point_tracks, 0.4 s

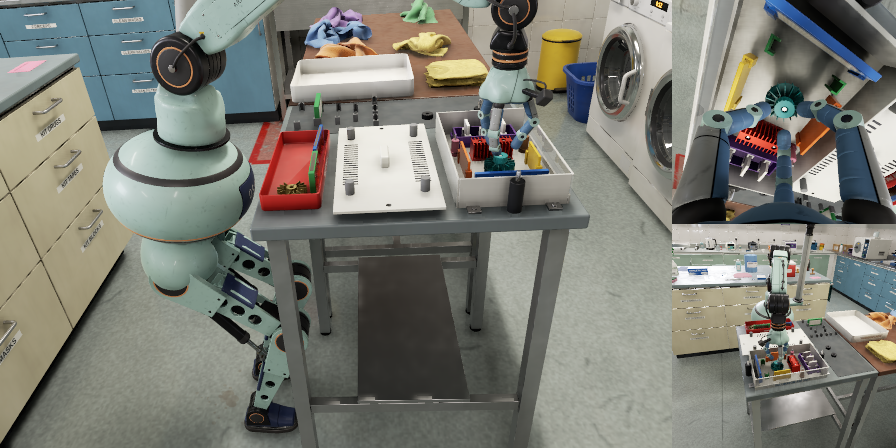R 317 -155 1028, 8 84 54, -100 4 8, 36, tips 0 -26 147, 22 12 146, -23 13 147. Base. Camera 513, -7 -84 -54
0: (506.4, 80.4, 0.963)
1: (515.3, 141.1, 1.026)
2: (485.6, 142.7, 1.030)
3: (0.000, -0.026, 0.147)
4: (0.022, 0.012, 0.146)
5: (-0.023, 0.013, 0.147)
base: (0.000, 0.000, 0.000)

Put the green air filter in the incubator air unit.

0: (476.6, 58.8, 0.989)
1: (480.6, 118.3, 1.059)
2: (463.5, 122.1, 1.049)
3: (0.000, -0.016, 0.143)
4: (0.011, 0.006, 0.142)
5: (-0.011, 0.006, 0.142)
